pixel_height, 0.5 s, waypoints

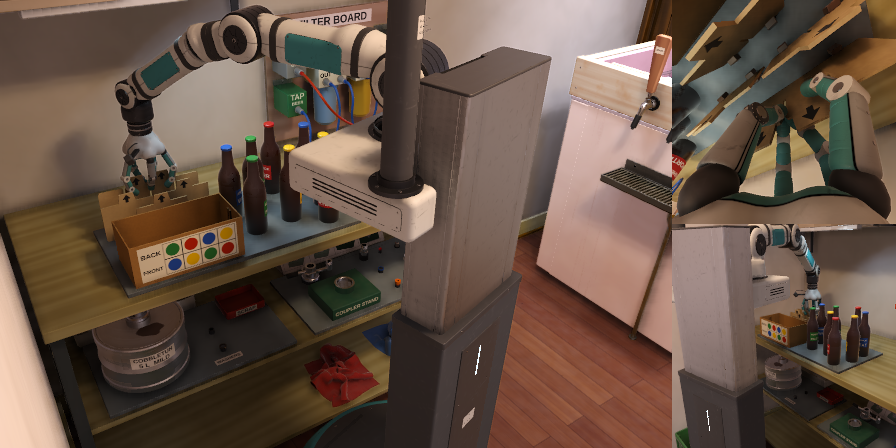R -485 769 1446, 0 100 0, -53 0 85, 1, tips 0 -7 146, 41 -13 147, 6 7 144, -6 7 144, -41 -13 147. Base. Camera 888, 0 52 85, 100 -1 0

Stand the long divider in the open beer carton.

R142151221500500500499t500512493i500500500m492492493r509491492l500500500 B500500500
